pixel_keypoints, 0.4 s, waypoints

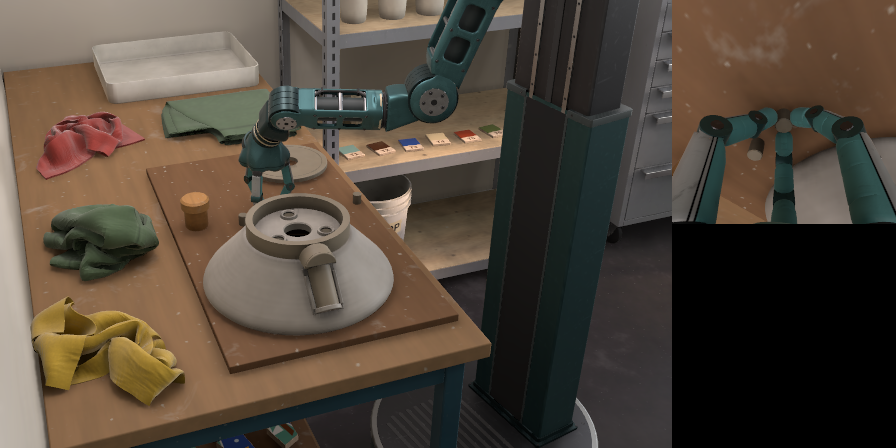R -140 -37 1724, 0 87 50, 69 37 -63, 17, tips 0 -17 152, 14 8 153, -15 9 153. Base. Camera 1673, 0 -87 -50

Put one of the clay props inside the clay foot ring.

R428386498426465495433470502t500506497i491495495m509495495 B500500500
